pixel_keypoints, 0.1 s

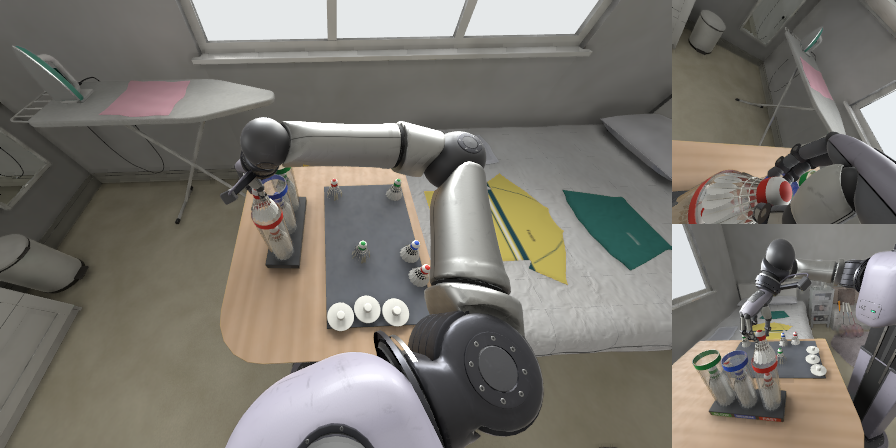R -179 -74 509, 0 54 84, -69 -61 39, 22, tips 13 19 105, 20 53 105, 5 54 105, -9 34 54. Base. Head -21 57. Camera 734, 0 -54 -84

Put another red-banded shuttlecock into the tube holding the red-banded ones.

R403381508425453509417441504t500503499i500499500m500499500r500500500 B500500500
